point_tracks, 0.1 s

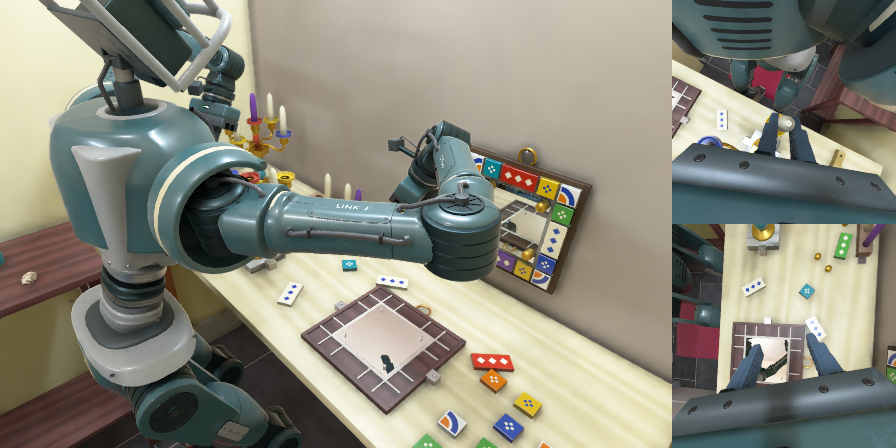R 118 -8 893, -37 64 67, 54 -44 72, 61. L -294 -146 955, -28 96 10, -84 -29 46, 16. Base. Camera 707, 1 -85 -53
0: (421.6, 177.8, 0.812)
1: (383.1, 228.0, 0.864)
2: (400.7, 211.1, 0.922)
10: (215.1, 103.0, 0.943)
11: (195.9, 154.8, 0.964)
12: (207.3, 158.5, 0.947)
base: (0.000, 0.000, 0.000)

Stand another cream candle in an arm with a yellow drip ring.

0: (421.6, 177.9, 0.812)
1: (383.1, 228.1, 0.864)
2: (400.8, 211.2, 0.922)
10: (216.2, 107.4, 0.947)
11: (198.1, 159.2, 0.968)
12: (208.3, 162.5, 0.953)
